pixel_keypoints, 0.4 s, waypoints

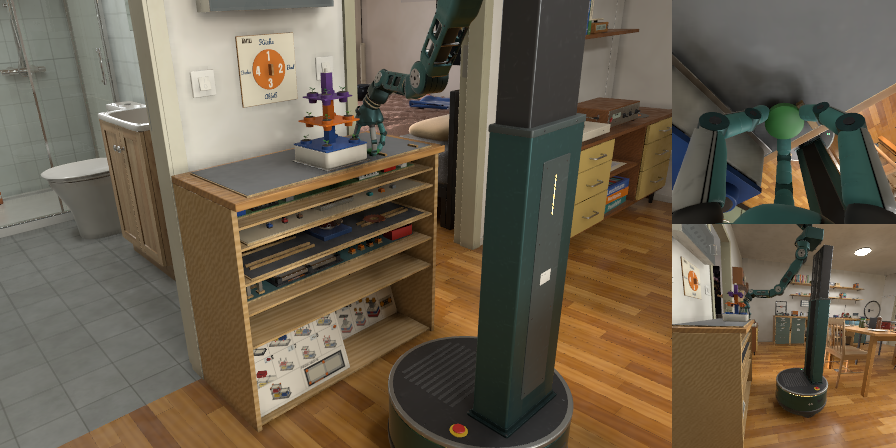R 126 -259 1891, 11 90 41, 91 7 -40, 40, tips 0 -28 152, 25 14 152, -24 14 152. Base. Camera 1307, -4 -93 -37

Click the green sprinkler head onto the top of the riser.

R531319492528370491540370494t500530485i463478474m537478474 B500500500
